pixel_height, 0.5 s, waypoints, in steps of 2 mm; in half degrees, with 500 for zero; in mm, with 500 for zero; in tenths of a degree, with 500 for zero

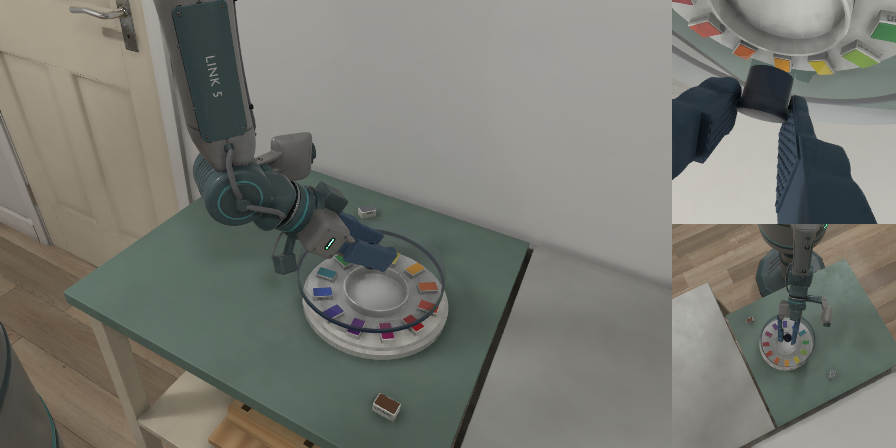R 74 453 558, 72 60 34, -42 -1 91, 30. Base. Camera 1336, 3 60 80, 100 -4 0

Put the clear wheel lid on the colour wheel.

R378249435500500500491 B500500500
